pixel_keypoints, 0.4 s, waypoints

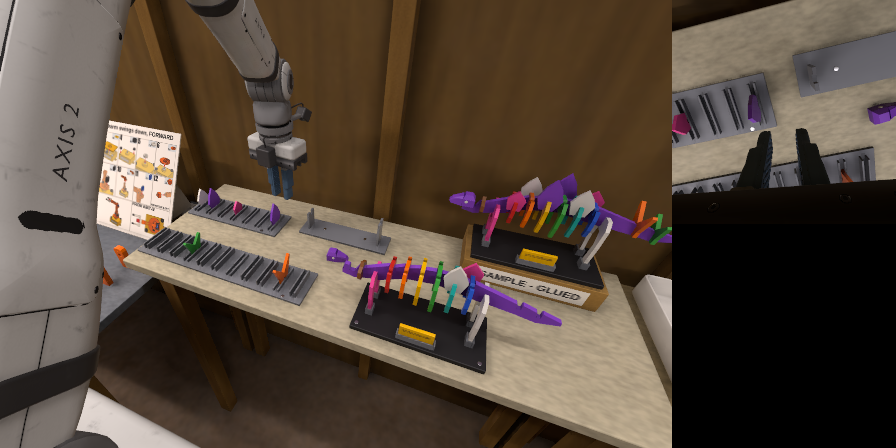R -117 -71 687, -1 80 60, 87 30 -39, 22. Base. Camera 471, 1 -79 -61

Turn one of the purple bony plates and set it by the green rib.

R430381557428452548443457555 B500500500
